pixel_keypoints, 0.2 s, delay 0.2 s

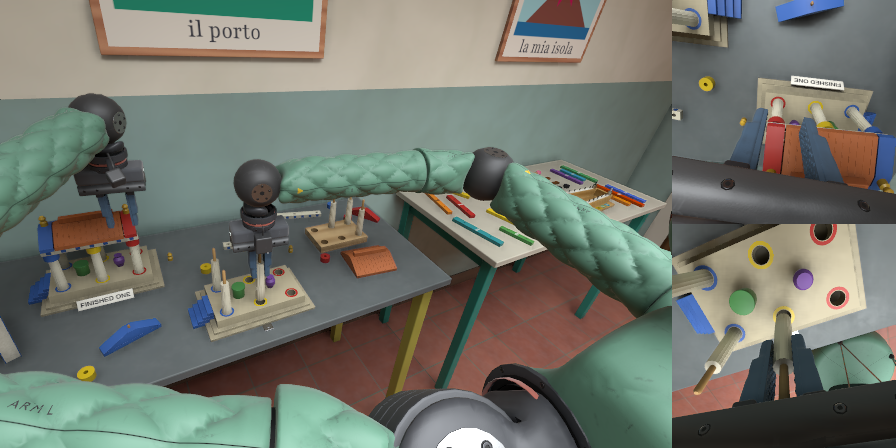R -164 100 800, -9 85 53, 92 -13 37, 16. L -439 -9 765, -9 84 53, -92 13 -37, 32. Camera 651, 9 -84 -53

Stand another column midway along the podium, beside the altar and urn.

R424507512419576515429573507 L274412500
